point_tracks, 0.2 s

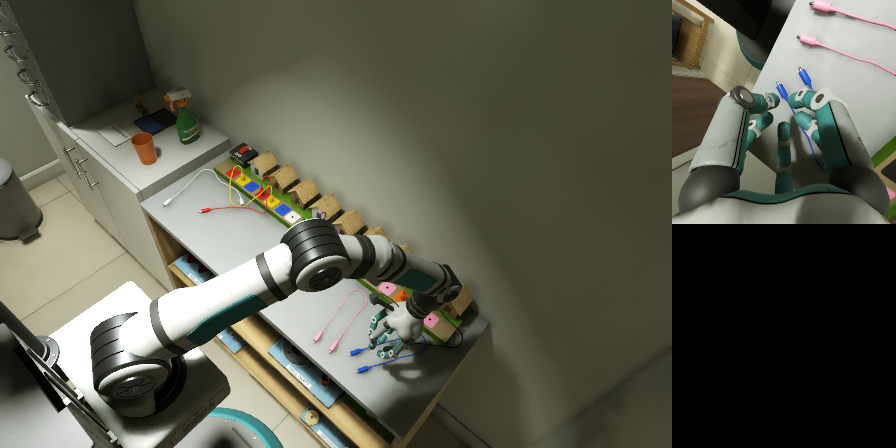R 113 308 1186, -52 69 51, 76 10 64, 29, tips 0 -22 146, 21 -7 147, 13 18 147, -13 18 146, -21 -7 147. Base. Camera 1203, 6 -64 -77
0: (406.8, 315.9, 1.125)
1: (372.2, 343.9, 1.170)
2: (385.6, 342.6, 1.202)
3: (0.000, -0.022, 0.146)
4: (0.021, -0.007, 0.147)
5: (0.013, 0.018, 0.147)
6: (-0.013, 0.018, 0.146)
7: (-0.021, -0.007, 0.147)
base: (0.000, 0.000, 0.000)

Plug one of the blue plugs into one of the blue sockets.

0: (392.9, 317.4, 1.158)
1: (359.9, 344.6, 1.204)
2: (373.3, 343.3, 1.235)
3: (0.000, -0.022, 0.147)
5: (0.013, 0.019, 0.147)
6: (-0.013, 0.018, 0.147)
7: (-0.021, -0.007, 0.146)
